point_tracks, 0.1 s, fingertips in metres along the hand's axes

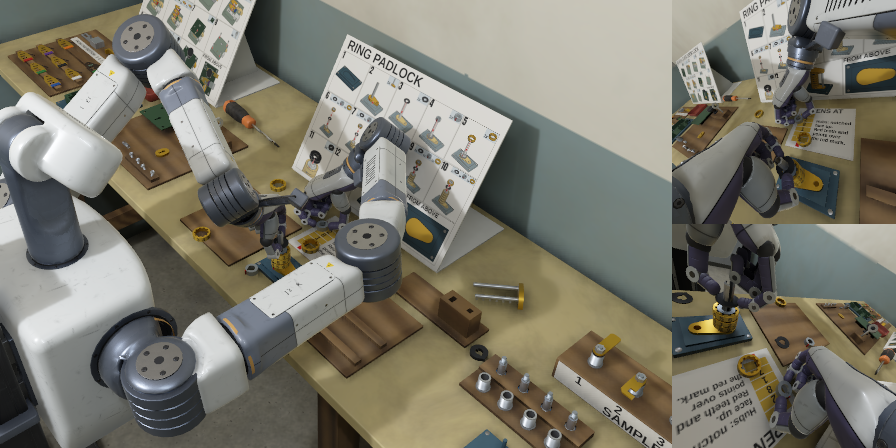R -27 10 1474, -5 85 52, -97 -17 18, 12, tips 17 28 107, 18 65 108, 6 44 74, -10 40 66, -21 40 60. L -99 37 1344, 18 75 64, -13 66 -74, 14, tips 18 -26 107, 17 -66 108, 6 -44 67, -10 -41 60, -22 -40 55. Base. Camera 952, 1 -77 -64
0: (323.9, 173.0, 1.411)
1: (329.1, 229.3, 1.471)
2: (313.4, 226.6, 1.476)
3 thumb: (0.017, 0.028, 0.107)
4 index: (0.018, 0.065, 0.108)
5 middle: (0.006, 0.044, 0.074)
6 ring: (-0.010, 0.040, 0.066)
7 little: (-0.021, 0.040, 0.060)
10: (262.7, 190.9, 1.268)
11: (277.1, 250.2, 1.332)
12: (280.7, 237.2, 1.357)
13 thumb: (0.018, -0.026, 0.107)
14 index: (0.017, -0.066, 0.108)
15 middle: (0.006, -0.044, 0.067)
16 ring: (-0.010, -0.041, 0.060)
17 little: (-0.022, -0.040, 0.055)
base: (0.000, 0.000, 0.000)

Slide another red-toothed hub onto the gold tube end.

0: (323.9, 173.4, 1.411)
1: (328.1, 229.6, 1.471)
2: (314.2, 227.1, 1.476)
3 thumb: (0.017, 0.030, 0.107)
4 index: (0.018, 0.060, 0.108)
6 ring: (-0.010, 0.041, 0.066)
7 little: (-0.021, 0.040, 0.059)
10: (263.2, 196.5, 1.276)
11: (277.5, 254.7, 1.340)
12: (280.7, 242.9, 1.363)
13 thumb: (0.017, -0.027, 0.106)
14 index: (0.017, -0.063, 0.107)
17 little: (-0.021, -0.040, 0.054)
